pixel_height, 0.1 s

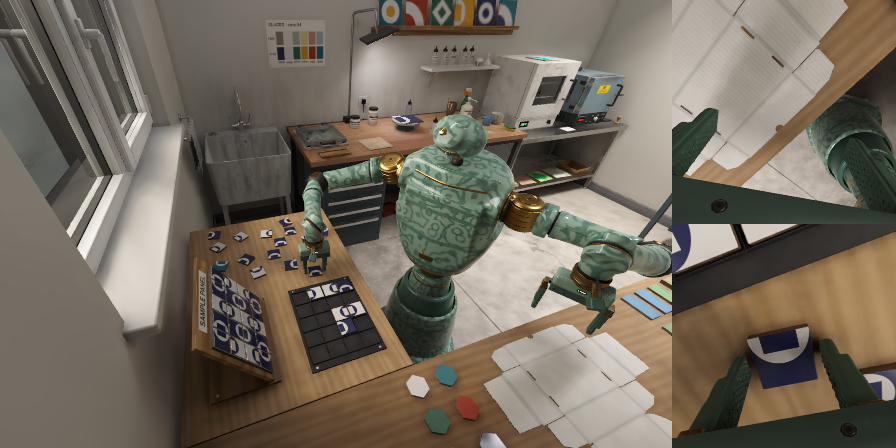R -65 830 837, 0 100 0, -97 0 -23, 61. L 579 618 474, 0 100 0, -77 0 64, 110. Base. Camera 847, 1 59 81, 100 -2 0

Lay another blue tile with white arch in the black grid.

R314268018500500500460 B500500500
